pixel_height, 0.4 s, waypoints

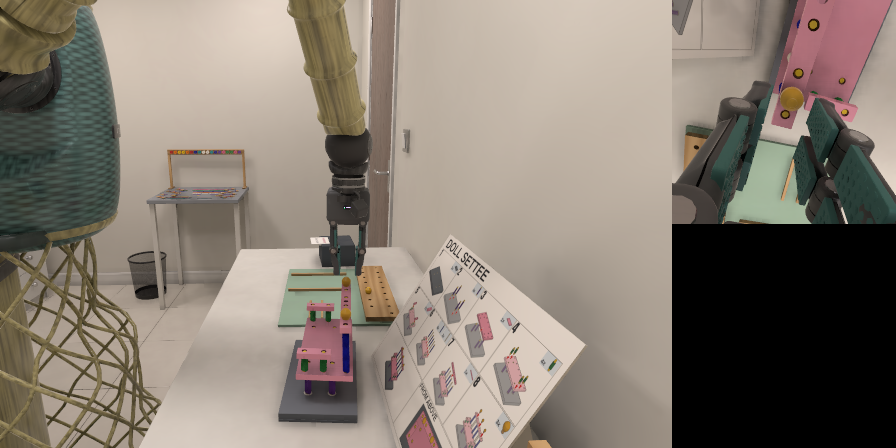R 24 287 819, 0 100 0, -100 0 4, 28. Base. Camera 493, 0 25 97, 100 0 0

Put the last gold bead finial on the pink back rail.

R360263154500510500500
